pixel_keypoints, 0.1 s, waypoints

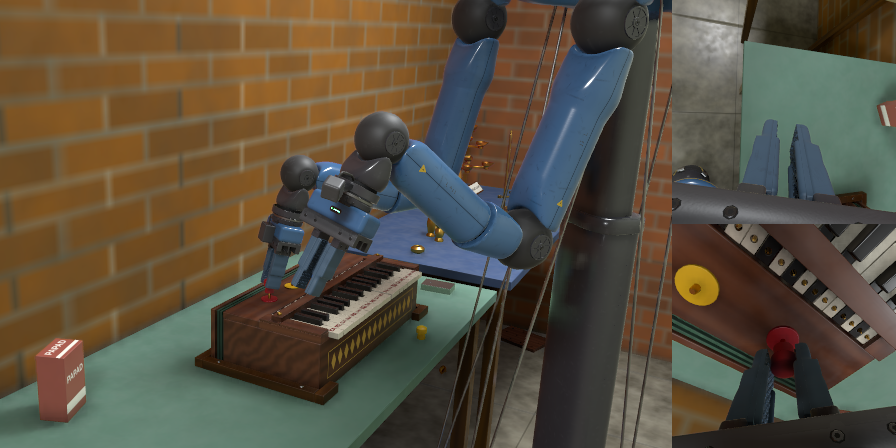R -131 113 1494, -27 95 17, 37 27 -89, 22. L -38 82 1025, -45 89 3, -77 -41 48, 15. Base. Camera 677, 4 -96 -27

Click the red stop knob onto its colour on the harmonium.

R450501501433582494436587507 L510471500461578500480595500 B500501500
